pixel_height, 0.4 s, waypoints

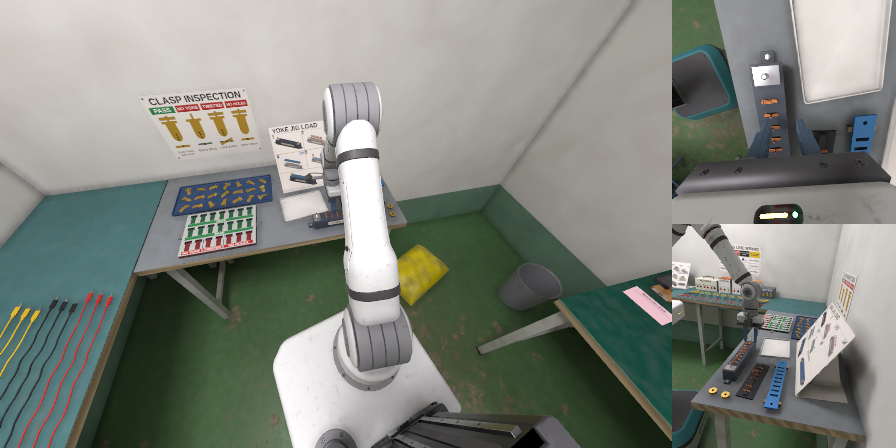R -17 673 664, -1 100 0, -23 0 97, 35. Camera 766, 0 77 64, 100 0 0

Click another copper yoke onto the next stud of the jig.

R346191092500508499500
